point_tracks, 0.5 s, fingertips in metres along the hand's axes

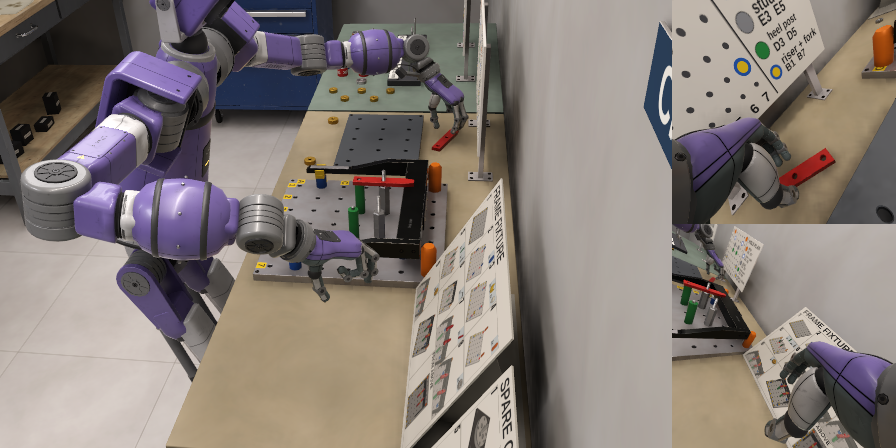R 15 99 1227, 21 77 60, 87 -43 25, 62, tips 15 8 124, 23 85 125, 6 85 126, -10 41 66. L 296 -264 2001, 5 84 54, -85 -25 46, 36, tips 15 -21 124, 24 -73 126, 7 -72 125, -10 -40 66. Base. Camera 924, -6 -83 -55
0: (328.4, 226.9, 1.155)
1: (322.4, 293.8, 1.217)
2: (365.1, 271.5, 1.238)
3 thumb: (0.015, 0.008, 0.124)
4 index: (0.023, 0.085, 0.125)
5 middle: (0.006, 0.085, 0.126)
6 ring: (-0.010, 0.041, 0.066)
10: (446.3, 83.3, 1.936)
11: (435.2, 123.1, 2.014)
12: (454.4, 127.1, 1.988)
13 thumb: (0.015, -0.021, 0.124)
14 index: (0.024, -0.073, 0.126)
15 middle: (0.007, -0.072, 0.125)
16 ring: (-0.010, -0.040, 0.066)
base: (0.000, 0.000, 0.000)

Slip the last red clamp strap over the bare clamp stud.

0: (328.3, 226.9, 1.155)
1: (322.4, 293.7, 1.217)
2: (364.9, 271.4, 1.238)
10: (448.1, 86.6, 1.940)
11: (437.4, 126.0, 2.019)
12: (456.2, 130.0, 1.994)
13 thumb: (0.015, -0.022, 0.124)
14 index: (0.024, -0.071, 0.126)
15 middle: (0.007, -0.071, 0.125)
16 ring: (-0.010, -0.041, 0.066)
